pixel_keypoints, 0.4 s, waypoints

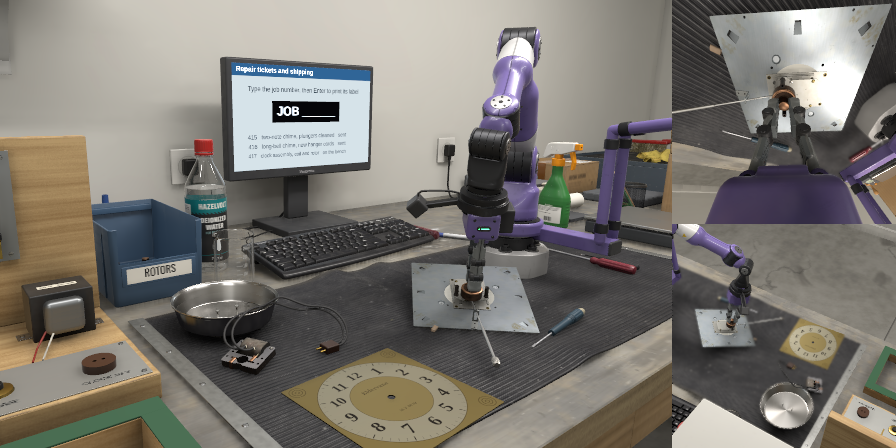R 206 80 812, 2 89 45, 10 -45 89, 11. Camera 315, 1 -98 -22

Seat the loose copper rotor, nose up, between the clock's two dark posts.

R644471500638594487634565513
